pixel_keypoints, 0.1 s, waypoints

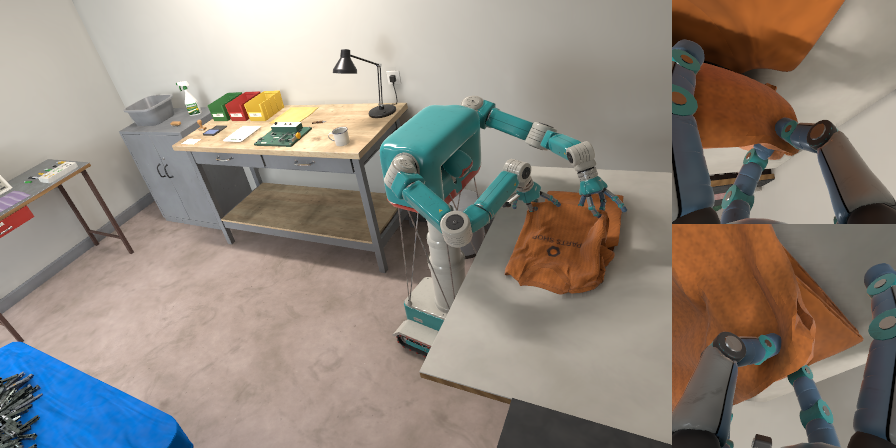R 720 -66 1743, 56 52 65, 31 -85 42, 2, tips 0 -10 122, 75 0 122, 0 6 126, -76 0 121. L 896 -36 1630, 36 93 4, 80 -33 49, 2, tips 0 0 122, 75 0 122, 0 -15 123, -75 0 122. Base. Camera 2000, -23 -81 -54

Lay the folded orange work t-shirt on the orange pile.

R685445498695475499696471497t500527478i500500500m500456454r500500500 L748436496761485494759487497t500475477i501500500m500539466r500500500 B502498522
